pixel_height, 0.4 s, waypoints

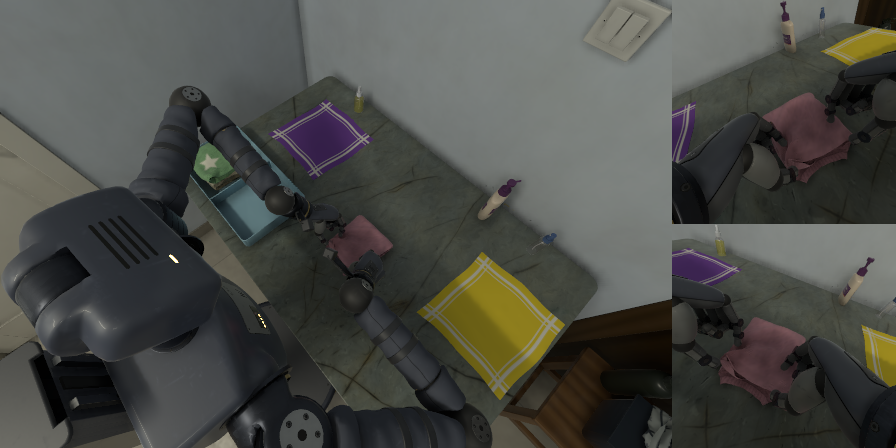R 41 818 273, -29 93 24, 74 6 67, 20, tips 15 22 124, 15 72 125, 6 43 75, -10 40 66, -21 39 59. L -24 818 358, 16 93 -34, -84 -6 -54, 21, tips 15 -22 124, 15 -72 125, 6 -44 74, -10 -40 66, -21 -39 60. Base. Camera 876, -2 90 44, 100 2 0

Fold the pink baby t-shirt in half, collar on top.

R351270025510498490500t500500500i500500499m500500500r499500500l501500500 L328244024507498488499t500500499i500500500m500501499r500500500l500500500 B500500500
